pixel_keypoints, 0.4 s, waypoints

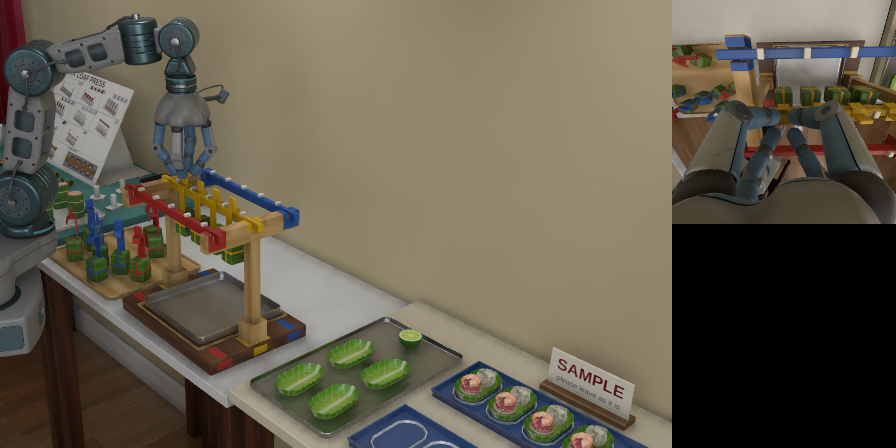R -306 -113 1667, -3 92 39, -7 39 -92, 19, tips 0 -19 157, 19 0 157, 0 19 157, -19 0 157. Base. Camera 879, 3 -92 -39

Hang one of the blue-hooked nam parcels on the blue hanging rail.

R321277502333358505330369502t500499500i501500500m500502501r499500500 B500500500
